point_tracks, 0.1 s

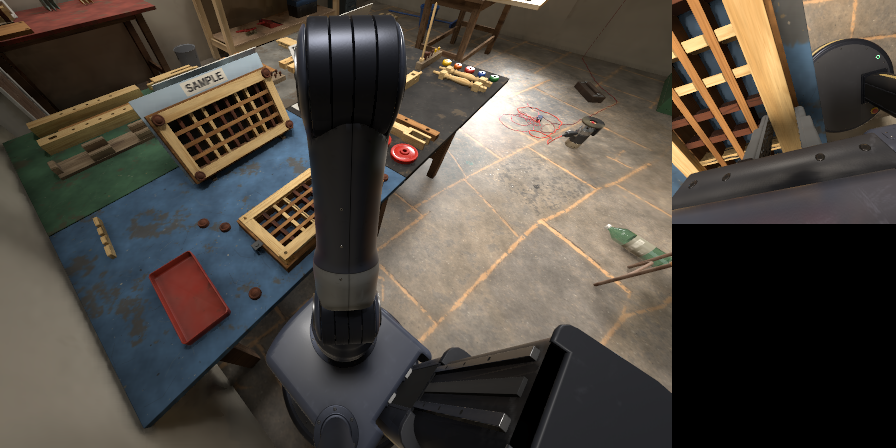R 1 -48 754, 0 57 82, 74 55 -38, 32. Base. Head -46 56. Camera 664, 0 -56 -83
0: (335.3, 180.2, 0.655)
1: (329.2, 203.2, 0.764)
2: (341.5, 212.0, 0.744)
base: (0.000, 0.000, 0.000)
head: (-0.809, 0.971)

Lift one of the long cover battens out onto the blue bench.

0: (331.4, 175.2, 0.648)
1: (327.4, 200.2, 0.755)
2: (336.4, 206.6, 0.740)
